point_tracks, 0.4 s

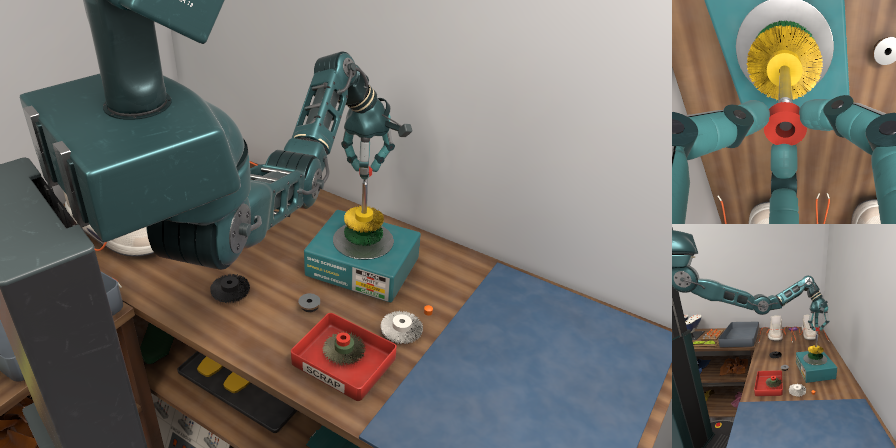R 64 -120 1460, 0 80 60, -92 23 -31, 23, tips 0 -20 152, 18 10 152, -16 9 152. Base. Camera 1839, 0 -80 -60
0: (366.5, 116.2, 1.388)
1: (373.9, 164.5, 1.467)
2: (355.7, 168.6, 1.453)
3: (0.000, -0.020, 0.152)
4: (0.018, 0.010, 0.152)
5: (-0.016, 0.009, 0.152)
base: (0.000, 0.000, 0.000)

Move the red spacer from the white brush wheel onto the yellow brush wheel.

0: (366.5, 128.0, 1.404)
1: (370.8, 175.8, 1.480)
2: (358.9, 178.6, 1.472)
3: (0.000, -0.016, 0.150)
4: (0.012, 0.006, 0.149)
5: (-0.010, 0.006, 0.150)
